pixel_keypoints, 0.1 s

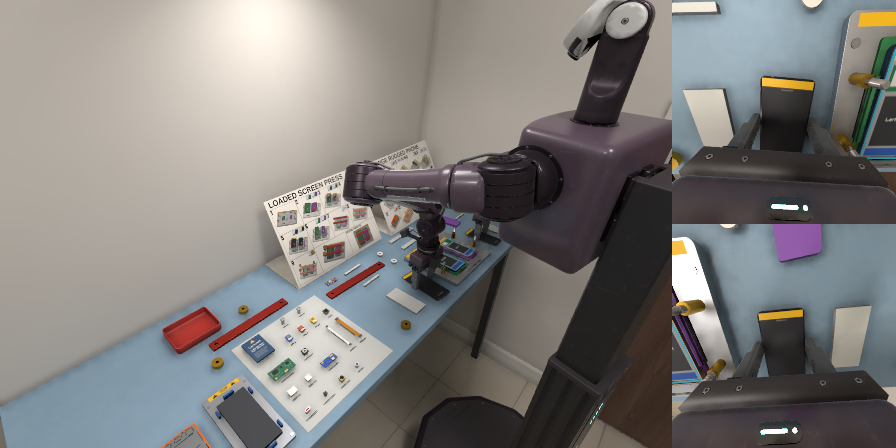R 569 38 1399, 2 86 51, 70 -37 61, 60. L 283 184 1161, 1 86 51, 77 -33 54, 68. Base. Camera 774, -1 -86 -51

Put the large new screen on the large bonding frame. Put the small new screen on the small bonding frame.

R649471498639517500647506495 L590535498593573496577588500 B500500500
